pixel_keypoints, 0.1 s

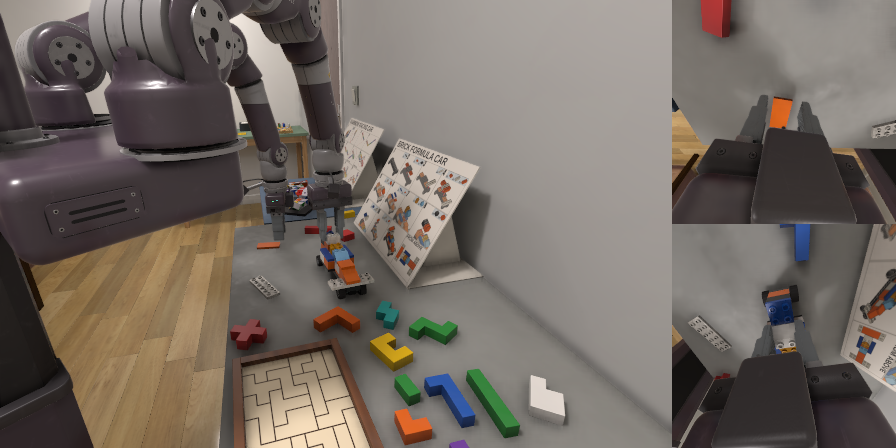R -11 23 903, 4 93 36, 95 -15 28, 30. L -160 23 1060, 3 93 36, 6 36 -93, 45. Base. Camera 447, -3 -93 -37

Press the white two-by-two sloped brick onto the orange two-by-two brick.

R492442501490515505498513495 L439450500 B500500500
